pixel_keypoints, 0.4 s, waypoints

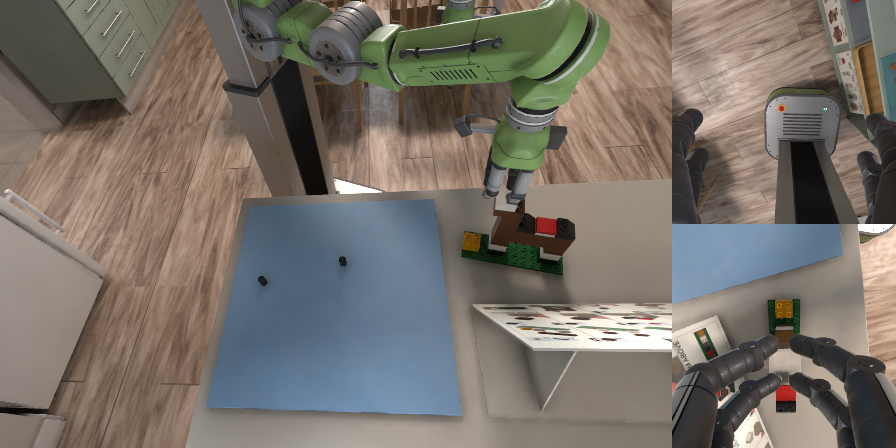R 275 -60 608, 13 55 83, 28 -82 50, 7, tips 19 -11 147, 18 12 146, -18 12 147, -18 -11 147. L 293 -406 923, 13 55 83, -42 79 -46, 126, tips 18 74 147, 18 -74 147, -18 -74 147, -18 74 147. Base. Camera 1565, -13 -55 -83

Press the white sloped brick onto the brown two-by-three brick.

R683367503661453505662439500t500501500i500498500m500498499r500501499 L621189500 B500500500
